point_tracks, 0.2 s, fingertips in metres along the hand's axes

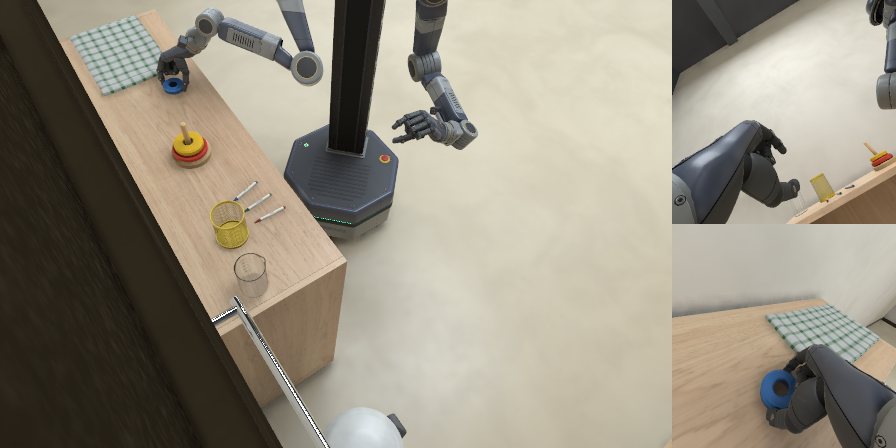R -501 -431 1469, -16 79 59, -95 -30 13, 35, tips 16 13 124, 15 82 125, 6 44 67, -10 40 59, -21 39 53. L 167 -249 1305, -92 39 -8, 12 47 87, 26, tips 15 -18 124, 15 -75 125, 7 -43 74, -10 -40 66, -22 -39 59. Camera 1914, 5 -53 -85
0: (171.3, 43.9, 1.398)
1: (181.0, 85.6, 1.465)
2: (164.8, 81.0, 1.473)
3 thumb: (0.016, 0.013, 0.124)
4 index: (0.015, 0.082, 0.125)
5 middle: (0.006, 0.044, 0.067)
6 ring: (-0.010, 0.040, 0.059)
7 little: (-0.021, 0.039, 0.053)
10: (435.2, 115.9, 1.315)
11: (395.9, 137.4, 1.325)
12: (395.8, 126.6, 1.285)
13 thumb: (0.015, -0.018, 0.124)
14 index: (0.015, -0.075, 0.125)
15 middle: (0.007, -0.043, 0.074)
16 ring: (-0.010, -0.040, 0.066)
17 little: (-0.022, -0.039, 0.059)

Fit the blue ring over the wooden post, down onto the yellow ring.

0: (170.0, 39.0, 1.379)
1: (177.7, 80.8, 1.447)
2: (165.7, 77.5, 1.452)
3 thumb: (0.017, 0.035, 0.120)
4 index: (0.017, 0.061, 0.122)
5 middle: (0.006, 0.044, 0.064)
6 ring: (-0.010, 0.041, 0.058)
7 little: (-0.021, 0.040, 0.053)
10: (435.2, 115.9, 1.315)
11: (395.9, 137.3, 1.325)
12: (395.8, 126.6, 1.285)
14 index: (0.016, -0.075, 0.125)
17 little: (-0.021, -0.039, 0.059)
